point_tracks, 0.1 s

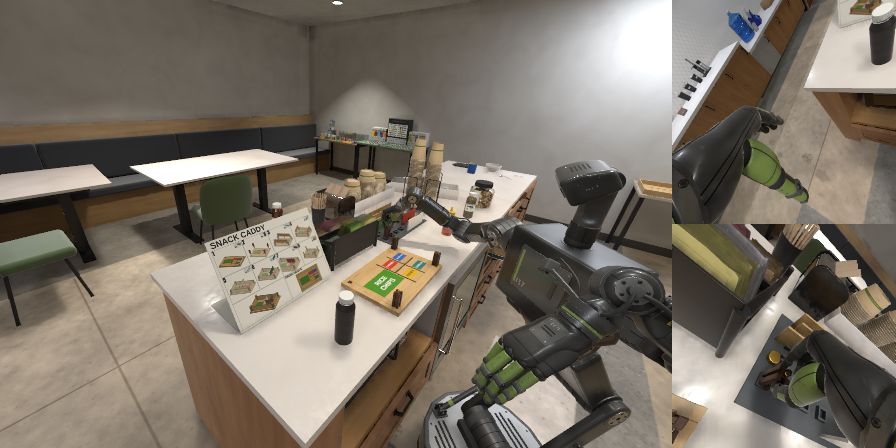R 264 17 1435, -4 91 42, -76 -30 58, 10, tips 15 28 124, 16 62 126, 7 44 67, -9 40 60, -21 40 54. L 302 267 484, -4 91 42, 99 -2 14, 96, tips 15 12 123, 21 -106 124, 4 -106 125, -13 -107 122, -28 -104 102. Base. Camera 888, 4 -90 -43
0: (389.3, 204.5, 1.384)
1: (389.0, 227.3, 1.426)
2: (384.0, 225.4, 1.444)
3: (0.015, 0.028, 0.124)
4: (0.016, 0.062, 0.126)
5: (0.007, 0.044, 0.067)
6: (-0.009, 0.040, 0.060)
7: (-0.021, 0.040, 0.054)
10: (532.7, 324.7, 0.434)
11: (539.4, 374.0, 0.492)
12: (478.9, 380.8, 0.475)
13: (0.015, 0.012, 0.123)
14: (0.021, -0.106, 0.124)
15: (0.004, -0.106, 0.125)
16: (-0.013, -0.107, 0.122)
17: (-0.028, -0.104, 0.102)
base: (0.000, 0.000, 0.000)

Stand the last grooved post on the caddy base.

0: (389.2, 204.2, 1.384)
1: (388.1, 226.7, 1.428)
2: (384.7, 225.5, 1.440)
3: (0.016, 0.034, 0.123)
4: (0.016, 0.056, 0.124)
6: (-0.010, 0.041, 0.059)
10: (533.1, 324.3, 0.433)
11: (539.8, 373.6, 0.491)
12: (479.1, 380.4, 0.475)
